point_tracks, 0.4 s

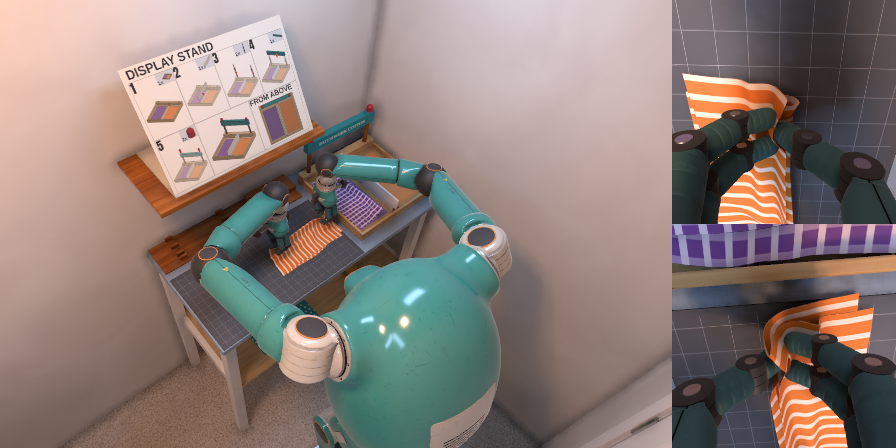R -42 -23 1606, -8 63 78, 64 63 -44, 0, tips 0 -8 143, 12 8 145, -12 7 145. L -184 66 1518, -9 63 77, -64 -63 44, 0, tips 0 2 144, 12 -13 145, -12 -11 146. Base. Camera 1270, 8 -63 -77
0: (324.2, 191.0, 1.513)
1: (320.0, 214.0, 1.611)
2: (323.9, 217.8, 1.602)
3: (0.000, -0.008, 0.143)
4: (0.012, 0.008, 0.145)
5: (-0.012, 0.007, 0.145)
10: (275.1, 219.9, 1.425)
11: (273.5, 242.4, 1.522)
12: (277.3, 246.6, 1.514)
13: (0.000, 0.002, 0.144)
14: (0.012, -0.013, 0.145)
15: (-0.012, -0.011, 0.146)
base: (0.000, 0.000, 0.000)

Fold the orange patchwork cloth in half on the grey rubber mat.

0: (332.2, 191.0, 1.477)
1: (323.4, 210.2, 1.580)
2: (327.3, 214.6, 1.574)
3: (0.000, 0.005, 0.137)
4: (0.012, -0.004, 0.140)
5: (-0.012, -0.004, 0.140)
10: (282.1, 221.5, 1.389)
11: (275.7, 239.5, 1.492)
12: (279.7, 244.4, 1.486)
13: (0.000, -0.014, 0.135)
14: (0.012, -0.004, 0.141)
15: (-0.012, 0.002, 0.140)
